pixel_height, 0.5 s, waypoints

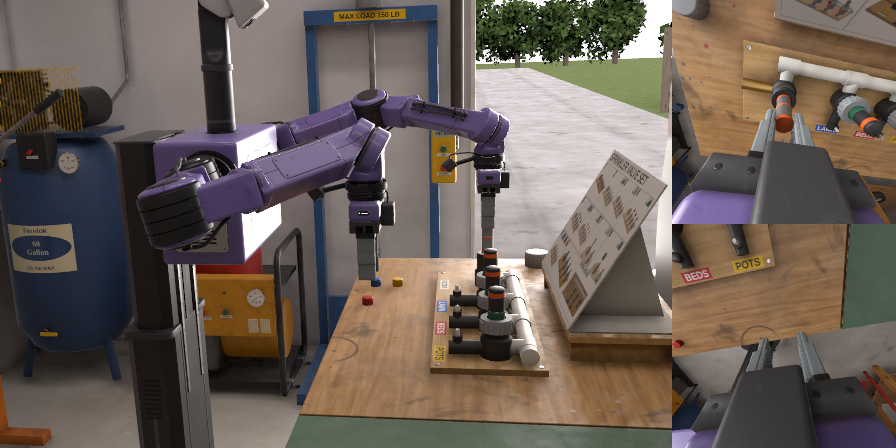R 41 369 1214, 0 100 0, -15 0 -99, 39. L 326 397 1634, 0 100 0, -16 0 -99, 25. Base. Camera 553, -1 23 97, 100 4 0

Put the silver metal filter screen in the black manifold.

R368267185500500500500 L487226142500500500475 B500500500
